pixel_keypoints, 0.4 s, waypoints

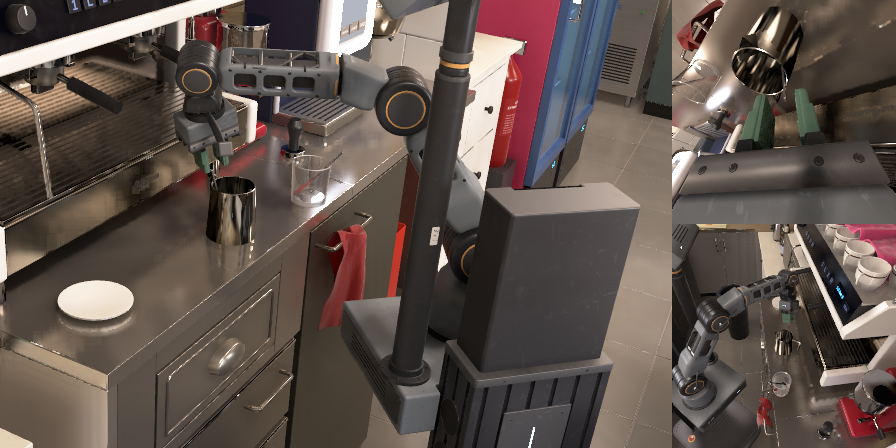R -219 -115 1658, 2 72 69, -82 40 -40, 26. Camera 1823, 10 -89 -44

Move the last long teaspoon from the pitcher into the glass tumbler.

R370349519389423517369435519
